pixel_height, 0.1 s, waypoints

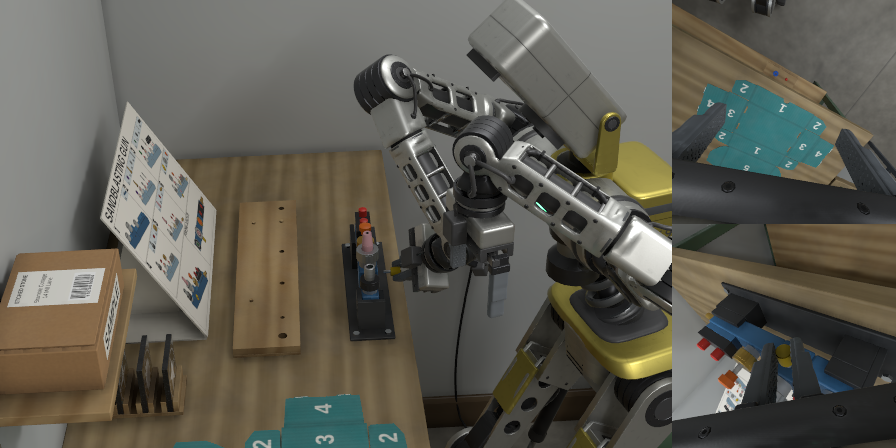R 81 1167 1633, -48 66 58, 3 67 -74, 14. L 162 889 1214, 0 100 0, 32 0 -95, 110. Camera 1244, -2 55 84, 100 3 0

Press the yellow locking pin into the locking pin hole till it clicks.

R394271069500500500492 L475281355
